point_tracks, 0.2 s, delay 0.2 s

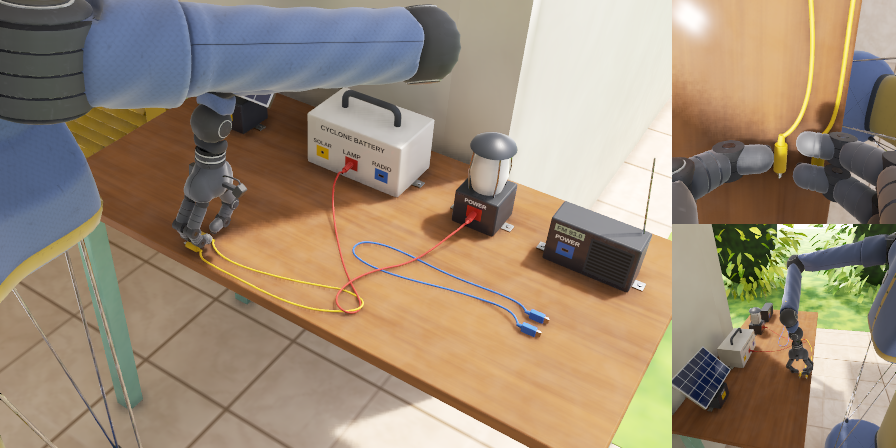R -265 23 1628, -12 82 57, -56 42 -71, 17, tips 0 -21 157, 15 20 159, -15 19 159. Base. Camera 1068, 2 -77 -63
0: (208.5, 185.5, 1.560)
1: (213.1, 230.5, 1.641)
2: (200.8, 238.2, 1.615)
3: (0.000, -0.021, 0.157)
4: (0.015, 0.020, 0.159)
5: (-0.015, 0.019, 0.159)
base: (0.000, 0.000, 0.000)

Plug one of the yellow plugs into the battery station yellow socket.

0: (211.3, 189.7, 1.570)
1: (214.0, 235.0, 1.650)
2: (201.3, 242.4, 1.621)
3: (0.000, -0.022, 0.158)
4: (0.015, 0.020, 0.160)
5: (-0.015, 0.020, 0.160)
